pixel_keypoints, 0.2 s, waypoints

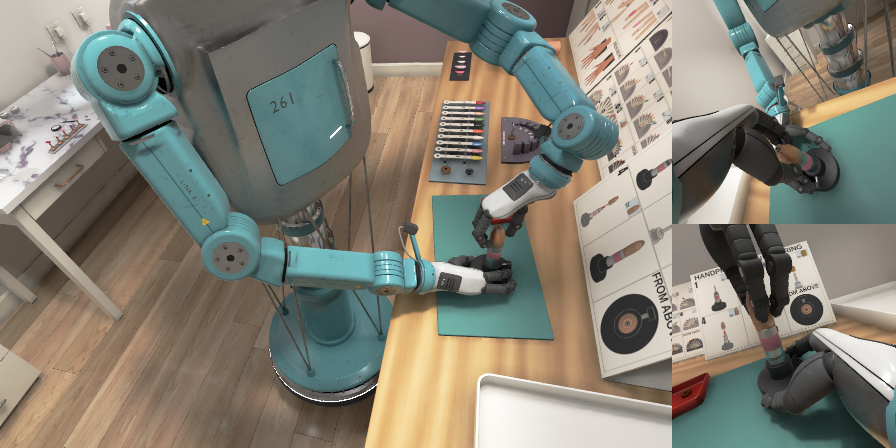R 301 87 836, 68 -14 72, 71 34 -61, 67, tips 17 14 125, 22 91 128, 6 101 126. L 297 19 758, 16 68 72, 95 -30 8, 31, tips 15 -23 125, 24 -70 125, 6 -70 126. Base. Camera 719, -14 -69 -71

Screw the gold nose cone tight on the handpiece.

R620584500630552495663574506t504529493i496491500m502477499 L669441501668501512651528488t500500500i500500500m500499500
